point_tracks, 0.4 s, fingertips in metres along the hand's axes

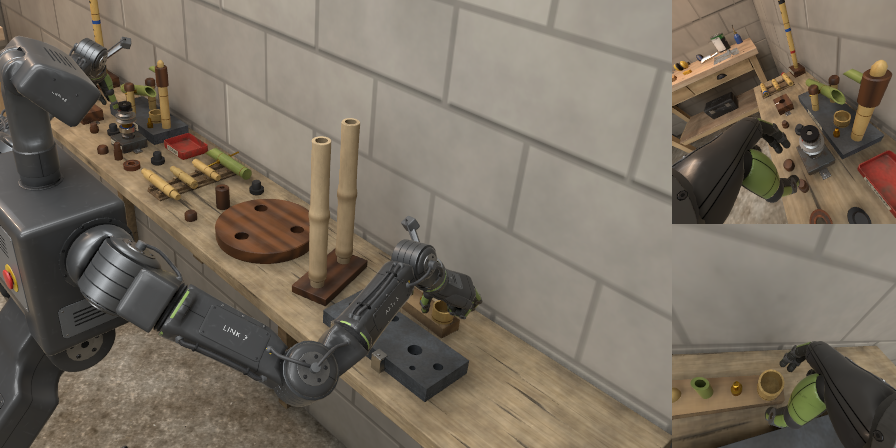R 220 167 1447, -10 62 78, 99 -5 16, 64, tips 15 7 124, 24 86 125, 6 86 125, -10 40 66, -21 39 60. L -629 -340 1998, 21 71 68, 64 43 -64, 42, tips 15 -18 124, 24 -75 125, 6 -75 125, -10 -40 66, -21 -39 59. Base. Camera 971, 4 -85 -53
0: (457.8, 272.1, 1.353)
1: (424.0, 306.9, 1.440)
2: (463.9, 304.0, 1.454)
3 thumb: (0.015, 0.007, 0.124)
4 index: (0.024, 0.086, 0.125)
5 middle: (0.006, 0.086, 0.125)
6 ring: (-0.010, 0.040, 0.066)
7 little: (-0.021, 0.039, 0.060)
10: (90.6, 64.4, 1.916)
11: (114.3, 104.7, 1.978)
12: (104.6, 97.7, 2.017)
13 thumb: (0.015, -0.018, 0.124)
14 index: (0.024, -0.075, 0.125)
15 middle: (0.006, -0.075, 0.125)
16 ring: (-0.010, -0.040, 0.066)
17 little: (-0.021, -0.039, 0.059)
base: (0.000, 0.000, 0.000)

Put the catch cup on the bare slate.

0: (458.3, 273.6, 1.361)
1: (426.1, 308.1, 1.449)
2: (462.9, 305.4, 1.461)
3 thumb: (0.015, 0.014, 0.124)
4 index: (0.024, 0.084, 0.125)
5 middle: (0.006, 0.083, 0.125)
6 ring: (-0.010, 0.040, 0.065)
7 little: (-0.021, 0.039, 0.059)
10: (90.3, 64.1, 1.916)
11: (114.1, 104.5, 1.978)
12: (104.3, 97.5, 2.017)
16 ring: (-0.010, -0.040, 0.067)
17 little: (-0.021, -0.039, 0.060)
